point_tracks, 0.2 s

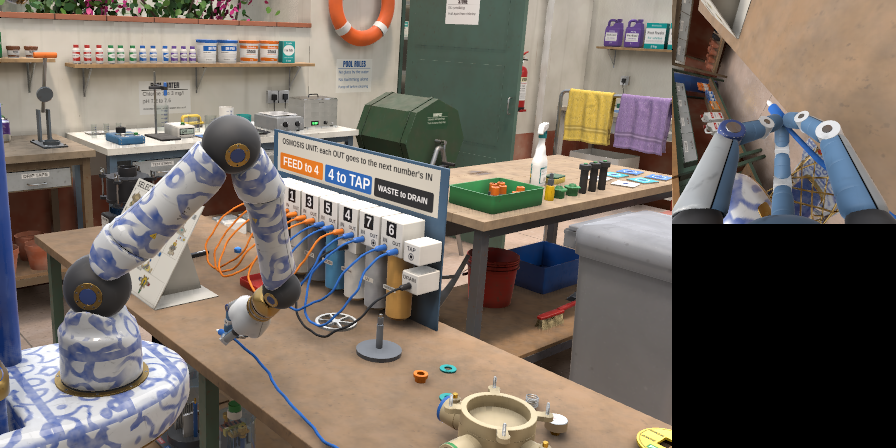R -228 237 1582, -50 44 74, 37 88 -28, 3, tips 0 -10 145, 9 2 146, -9 2 146. Base. Camera 741, 4 -96 -26
0: (252.3, 312.8, 1.493)
1: (227.6, 327.4, 1.586)
2: (231.2, 337.3, 1.579)
3: (0.000, -0.010, 0.145)
4: (0.009, 0.002, 0.146)
5: (-0.009, 0.002, 0.146)
base: (0.000, 0.000, 0.000)

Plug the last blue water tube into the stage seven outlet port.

0: (252.6, 308.1, 1.490)
1: (227.8, 323.4, 1.582)
2: (230.9, 332.0, 1.577)
3: (0.000, -0.009, 0.144)
4: (0.000, 0.000, 0.142)
5: (-0.002, 0.001, 0.143)
